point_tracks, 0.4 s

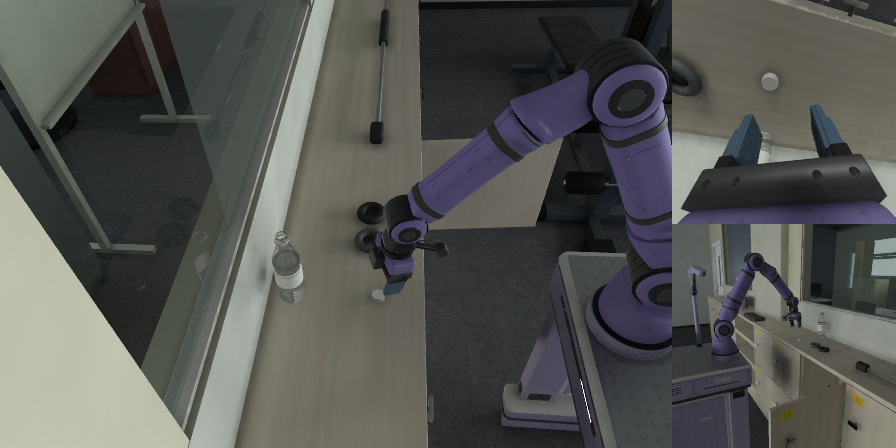R 111 114 1142, -12 65 75, 29 74 -60, 61. Camera 2023, -6 -68 -73
0: (397.2, 240.7, 1.052)
1: (379.6, 260.7, 1.166)
2: (392.5, 290.5, 1.117)

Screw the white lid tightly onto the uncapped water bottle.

0: (377.5, 243.2, 1.106)
1: (368.9, 265.1, 1.219)
2: (384.7, 289.8, 1.170)
